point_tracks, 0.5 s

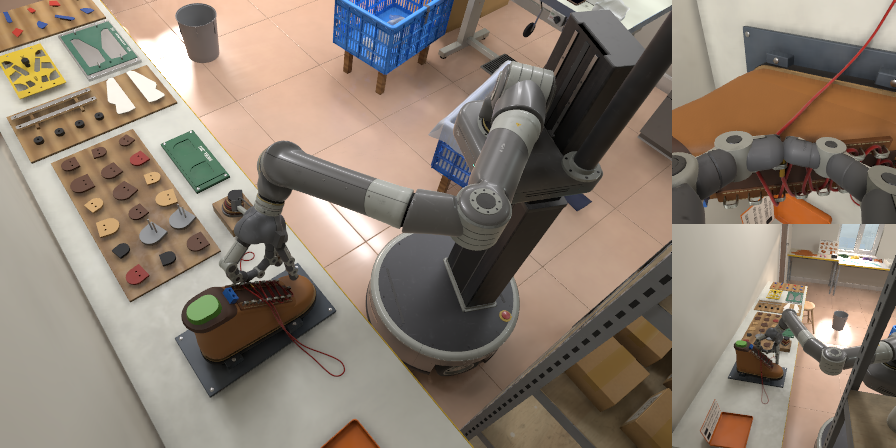R -200 122 1076, -33 86 38, 66 -8 75, 0, tips 0 -12 158, 30 119 162, 0 8 161, -30 119 162. Base. Camera 1128, 5 -57 -82
0: (259.2, 231.4, 1.031)
1: (240.8, 278.7, 1.069)
2: (248.0, 277.3, 1.084)
3: (0.000, -0.012, 0.158)
4: (0.030, 0.119, 0.162)
5: (0.000, 0.008, 0.161)
6: (-0.030, 0.119, 0.162)
base: (0.000, 0.000, 0.000)

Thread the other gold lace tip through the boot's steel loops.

0: (255.8, 228.1, 1.020)
1: (234.5, 268.2, 1.077)
2: (241.8, 266.3, 1.092)
3: (0.000, -0.010, 0.157)
4: (0.030, 0.107, 0.169)
5: (0.000, 0.003, 0.158)
6: (-0.030, 0.107, 0.169)
